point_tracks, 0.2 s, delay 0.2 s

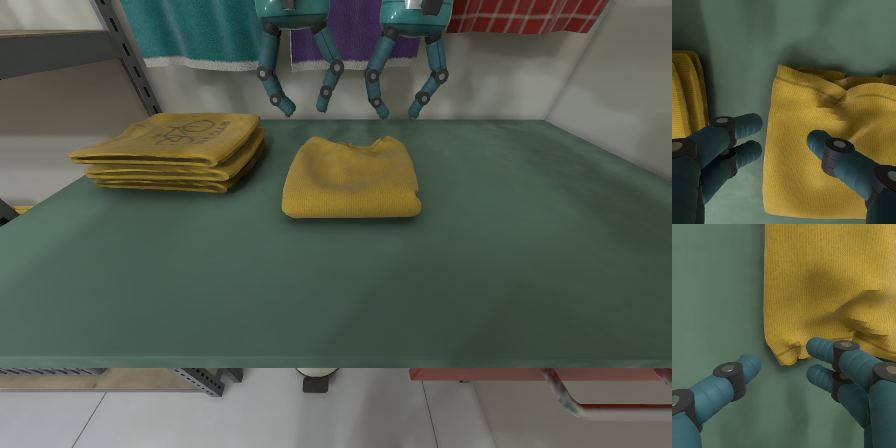R 100 -186 362, -3 79 61, -100 0 -4, 34, tips 0 -26 145, 12 25 147, -12 25 146. L -48 -186 349, 5 79 62, 100 -4 -3, 33, tips 0 26 145, 12 -24 147, -12 -24 146. Base. Head 0 42. Camera 1046, 0 -74 -67
0: (416.5, 0.8, 0.288)
1: (414.5, 106.0, 0.363)
2: (381.1, 105.2, 0.361)
3: (0.000, -0.026, 0.145)
4: (0.012, 0.025, 0.147)
5: (-0.012, 0.025, 0.146)
10: (290.2, -9.3, 0.275)
11: (320.9, 100.4, 0.348)
12: (286.4, 102.4, 0.350)
13: (0.000, 0.026, 0.145)
14: (0.012, -0.024, 0.147)
15: (-0.012, -0.024, 0.146)
base: (0.000, 0.000, 0.000)
head: (-0.001, 0.733)

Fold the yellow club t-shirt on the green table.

0: (416.3, 10.5, 0.289)
1: (415.1, 113.3, 0.366)
2: (378.6, 112.1, 0.363)
3: (0.000, -0.029, 0.146)
4: (0.012, 0.028, 0.147)
5: (-0.012, 0.028, 0.147)
10: (293.4, 6.0, 0.284)
11: (324.7, 109.6, 0.358)
12: (287.2, 111.7, 0.360)
13: (0.000, 0.029, 0.145)
14: (0.012, -0.028, 0.147)
15: (-0.012, -0.027, 0.146)
head: (-0.002, 0.733)
